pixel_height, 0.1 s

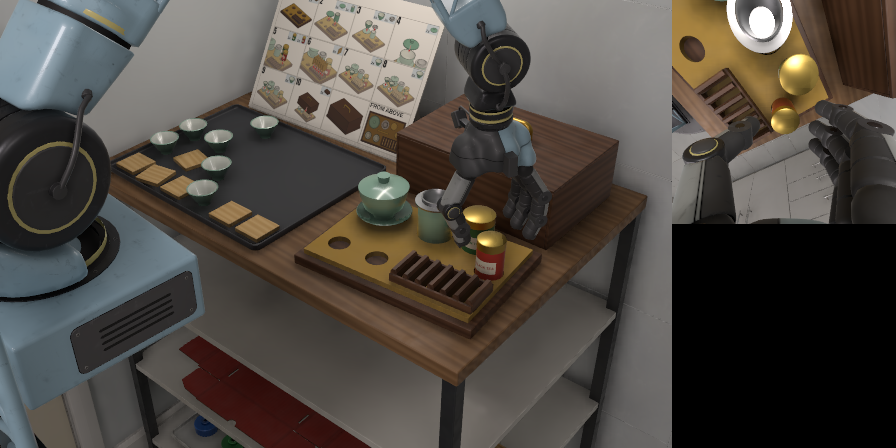R 209 720 1065, 7 100 4, 94 -8 33, 68, tips 0 -46 179, 30 50 181, 0 45 181, -30 50 181. Base. Camera 838, -2 56 83, 100 3 0

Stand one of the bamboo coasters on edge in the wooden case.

R489222118500500500582t500454498i500569481m500543498r500570481 B500500500
